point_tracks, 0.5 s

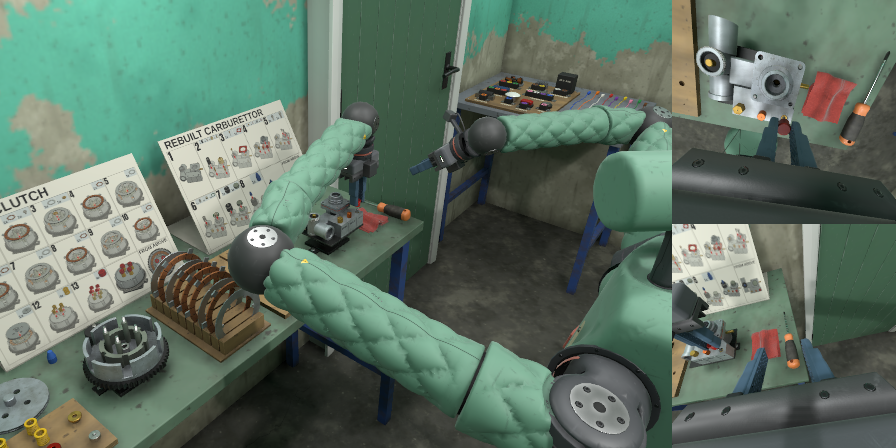R 222 -150 1438, -63 26 73, 62 -39 68, 48. L 54 -64 1397, -2 86 52, 62 -40 68, 17. Base. Camera 1626, 2 -86 -52
0: (456.2, 148.8, 1.350)
1: (413.1, 169.8, 1.415)
2: (426.5, 161.4, 1.461)
10: (358.0, 154.4, 1.335)
11: (360.4, 195.3, 1.410)
12: (351.8, 200.6, 1.384)
base: (0.000, 0.000, 0.000)

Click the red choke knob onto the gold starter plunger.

0: (456.7, 148.7, 1.350)
1: (413.5, 169.6, 1.414)
2: (426.9, 161.3, 1.460)
10: (358.2, 155.5, 1.337)
11: (358.7, 197.5, 1.406)
12: (354.0, 200.4, 1.392)
